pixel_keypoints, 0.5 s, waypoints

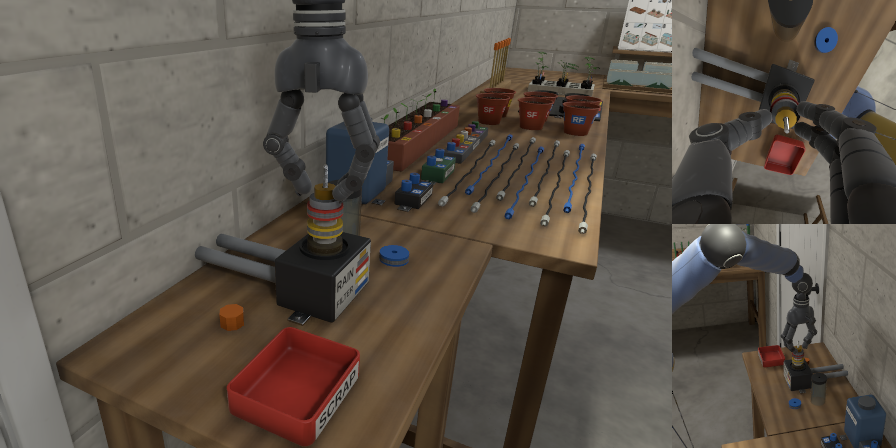R -17 -56 651, 1 91 42, 98 7 -18, 31, tips 0 -28 176, 15 26 178, -15 26 178. Camera 398, 2 -91 -42

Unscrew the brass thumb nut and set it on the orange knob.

R488292507482424530495443472t500500500i500500500m500500500
